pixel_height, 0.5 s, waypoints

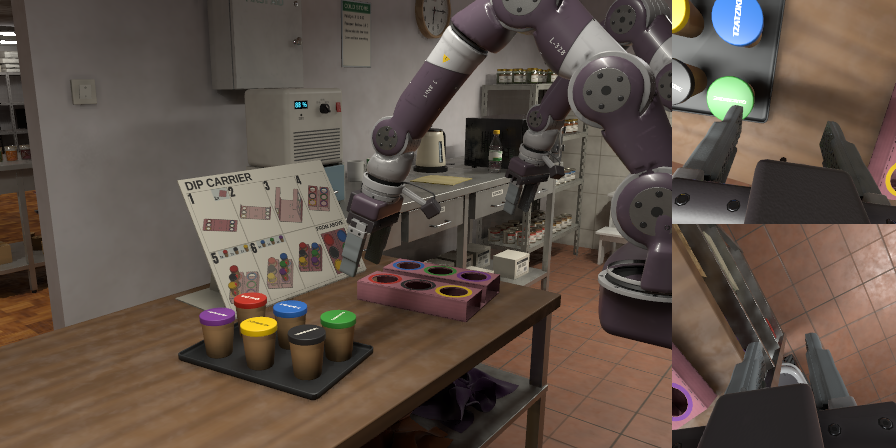R 432 290 1405, -16 95 26, 85 0 52, 40. L 40 293 976, -24 96 15, 53 0 85, 74. Base. Camera 447, 0 23 97, 100 1 0

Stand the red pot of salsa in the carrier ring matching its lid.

R516206155500500500500 L361260155500500500500 B501540459
